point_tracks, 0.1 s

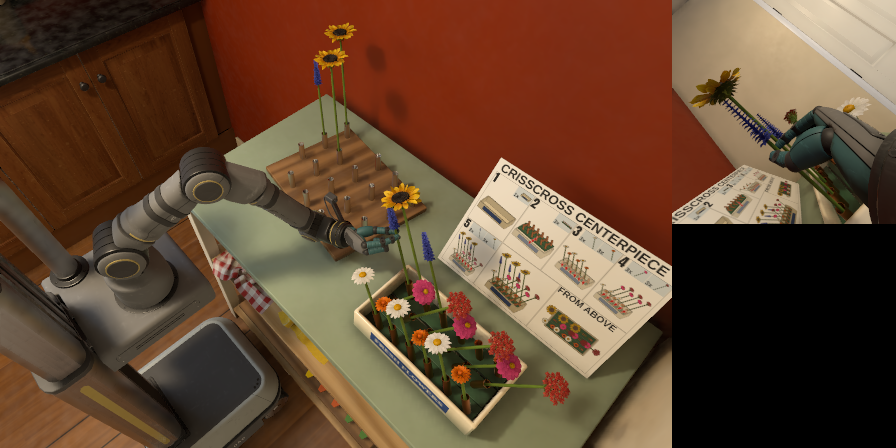R 125 23 984, 96 -21 -16, 0 63 -78, 0, tips 13 30 104, 13 48 105, 5 37 58. Base. Camera 1017, -1 -58 -81
0: (339.4, 245.1, 1.004)
1: (393.0, 231.0, 0.992)
2: (394.0, 237.0, 0.977)
3: (0.013, 0.030, 0.104)
4: (0.013, 0.048, 0.105)
5: (0.005, 0.037, 0.058)
base: (0.000, 0.000, 0.000)

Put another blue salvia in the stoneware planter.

0: (339.4, 245.0, 1.004)
1: (393.0, 230.4, 0.994)
2: (394.1, 237.5, 0.975)
3: (0.013, 0.027, 0.104)
4: (0.012, 0.051, 0.105)
